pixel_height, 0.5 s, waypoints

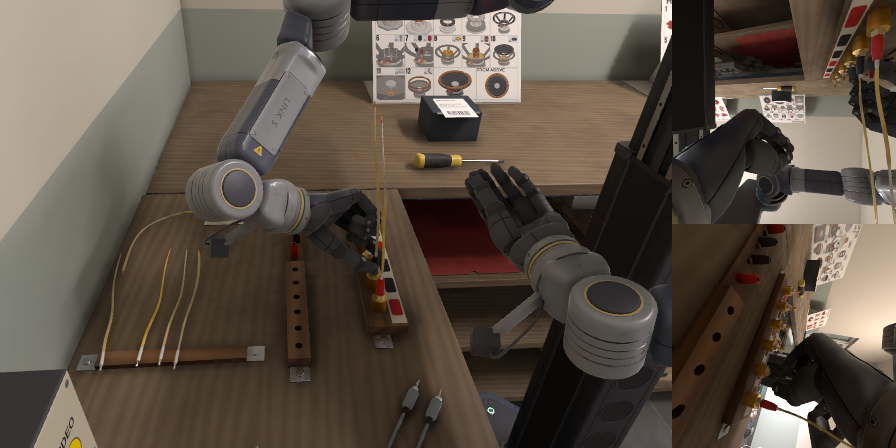R 64 426 552, 75 62 -22, 28 0 96, 8, tips 15 30 125, 15 63 125, 7 42 73, -10 41 66, -22 39 59. L 183 297 541, -46 -46 76, -39 -66 -64, 0, tips 15 -41 123, 22 -51 126, 4 -50 125, -12 -51 122, -27 -53 109. Base. Camera 493, 2 56 83, 100 -3 0

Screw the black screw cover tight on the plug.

R371257067500500500493t500506500i500496501m500501501r500500500l500500500 L476182196500500500500t500498500i499503499m499501500r500500500l500500500 B500500500
